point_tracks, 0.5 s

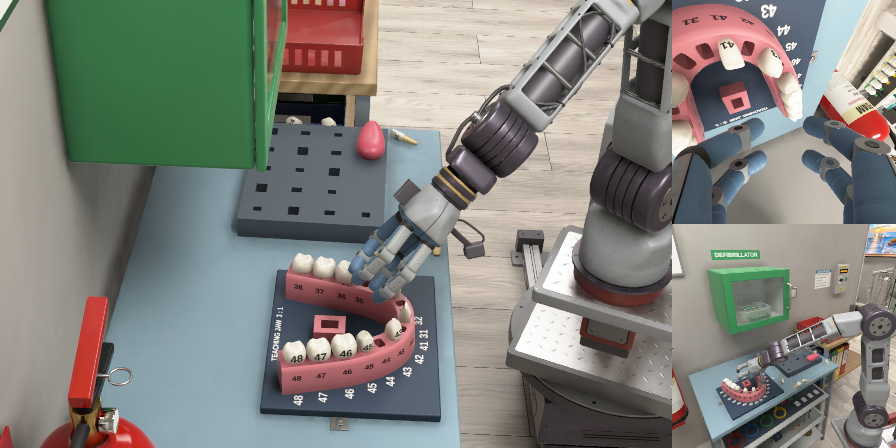R 45 73 1493, -67 73 12, 6 21 -98, 36, tips 18 -26 146, 18 26 146, -18 25 146, -18 -26 147. Base. Camera 1100, 3 -80 -60
0: (430.1, 212.1, 1.479)
1: (366.9, 272.7, 1.520)
2: (370.7, 283.6, 1.466)
3: (0.018, -0.026, 0.146)
4: (0.018, 0.026, 0.146)
5: (-0.018, 0.025, 0.146)
6: (-0.018, -0.026, 0.147)
base: (0.000, 0.000, 0.000)

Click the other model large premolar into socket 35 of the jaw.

0: (434.2, 182.5, 1.540)
1: (394.5, 259.7, 1.570)
2: (372.7, 247.1, 1.528)
5: (-0.018, 0.026, 0.146)
6: (-0.018, -0.026, 0.146)
